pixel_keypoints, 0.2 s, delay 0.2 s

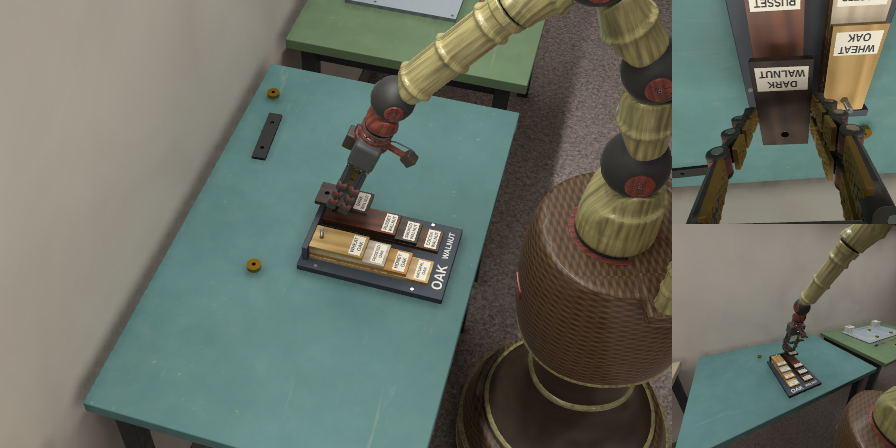R 18 -65 1875, -31 57 76, -30 70 -65, 56. Base. Camera 1487, -1 -65 -76

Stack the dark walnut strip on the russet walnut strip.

R534397500520436499510470502 B500500500
